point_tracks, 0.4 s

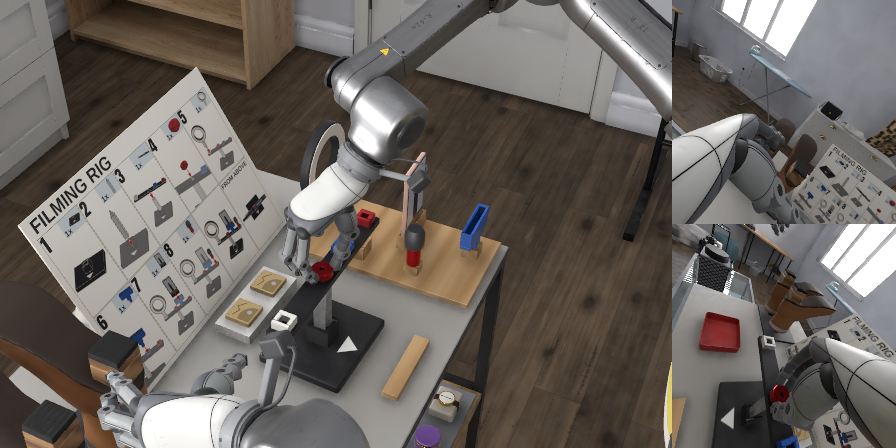R -19 58 1338, 0 76 65, -90 29 -33, 22, tips 15 31 134, 25 68 135, 7 69 135, -11 43 66. L -157 147 968, -15 -26 96, 97 -24 9, 104, tips 9 10 133, 25 -112 135, 6 -113 135, -11 -113 131. Base. Camera 1072, 0 -76 -65
0: (320.5, 197.8, 1.260)
1: (335.2, 261.0, 1.345)
2: (307.6, 270.4, 1.331)
3: (0.015, 0.031, 0.134)
4: (0.025, 0.068, 0.135)
5: (0.007, 0.069, 0.135)
6: (-0.011, 0.043, 0.066)
10: (175.1, 426.4, 0.853)
11: (236.9, 355.6, 0.973)
12: (114.1, 387.2, 0.963)
13: (0.009, 0.010, 0.133)
14: (0.025, -0.112, 0.135)
15: (0.006, -0.113, 0.135)
16: (-0.011, -0.113, 0.131)
base: (0.000, 0.000, 0.000)

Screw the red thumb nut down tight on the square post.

0: (319.7, 198.2, 1.260)
1: (331.1, 265.8, 1.339)
2: (311.7, 266.8, 1.338)
3: (0.015, 0.044, 0.131)
4: (0.024, 0.063, 0.133)
5: (0.006, 0.063, 0.132)
6: (-0.011, 0.045, 0.061)
10: (174.8, 426.2, 0.854)
11: (236.7, 355.6, 0.974)
12: (113.9, 387.0, 0.963)
